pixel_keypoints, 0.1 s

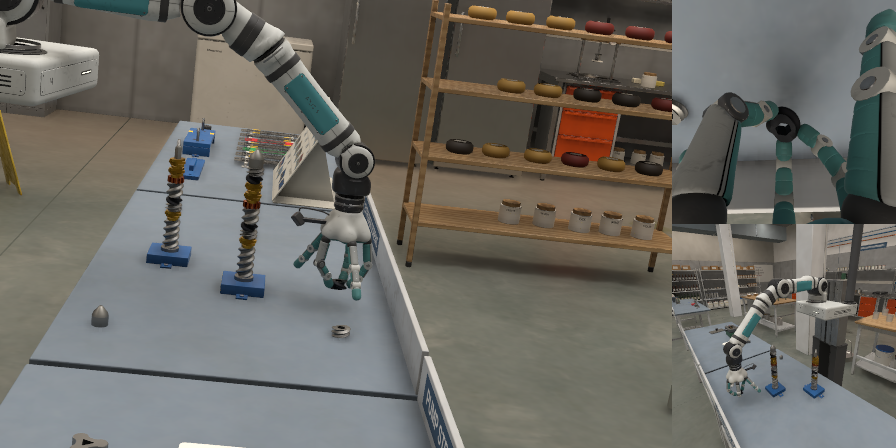R 6 114 2011, -12 96 25, 80 -5 59, 30, tips 0 -23 147, 102 -33 139, 13 19 147, -14 19 147, -103 -33 138. Base. Camera 677, 13 -96 -25

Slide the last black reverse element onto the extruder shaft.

R503466512490551514503549510t500509496i498501501m495492496r504494497l503501502 B500500500
